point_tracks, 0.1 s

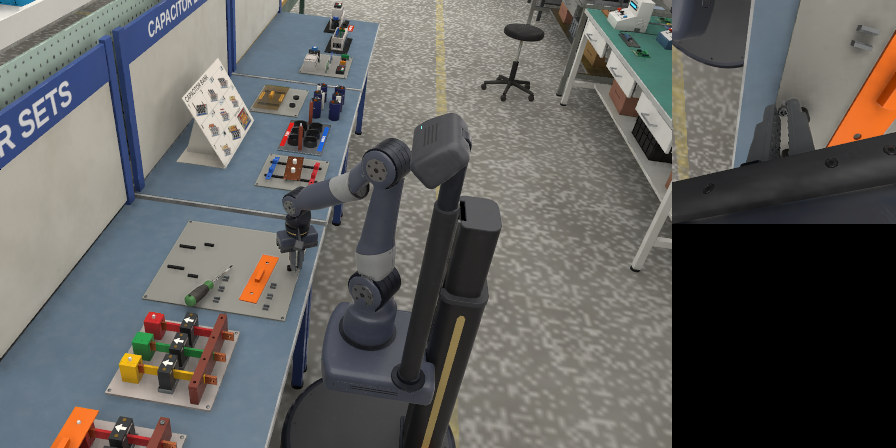R -117 121 1724, -6 81 58, -92 17 -35, 10. Base. Camera 1945, 8 -81 -58
0: (296.4, 231.3, 1.654)
1: (300.2, 263.0, 1.729)
2: (290.5, 265.0, 1.719)
base: (0.000, 0.000, 0.000)

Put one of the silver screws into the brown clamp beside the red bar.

0: (296.4, 231.3, 1.654)
1: (298.6, 263.3, 1.727)
2: (292.1, 264.7, 1.720)
